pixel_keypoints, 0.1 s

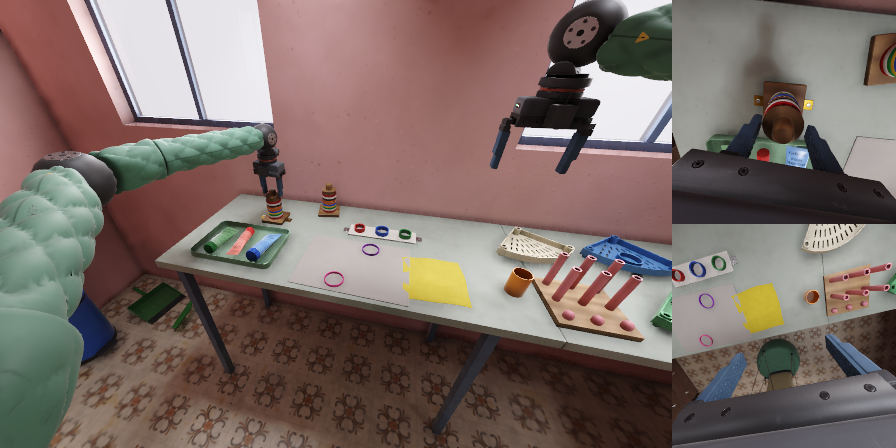R 389 -121 494, 0 84 54, 97 13 -21, 110. L -249 -128 962, 0 84 55, 93 21 -31, 60. Base. Camera 544, 0 -84 -55

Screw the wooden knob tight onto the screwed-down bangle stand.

R718311499654406499727414500 L432405498
